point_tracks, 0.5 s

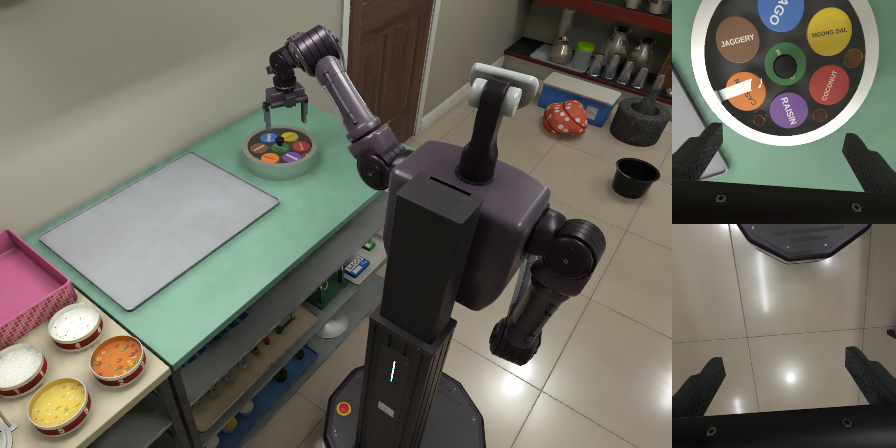R 527 140 1541, -3 74 67, -80 -42 43, 110. L -157 -319 1660, -3 74 67, 89 -29 36, 110. Base. Camera 1851, 3 -74 -67
0: (526.0, 241.4, 1.461)
1: (536.1, 281.4, 1.513)
2: (494.2, 260.9, 1.569)
10: (284.0, 87.0, 1.580)
11: (304.1, 117.4, 1.684)
12: (266.2, 126.5, 1.637)
base: (0.000, 0.000, 0.000)

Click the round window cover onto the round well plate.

done
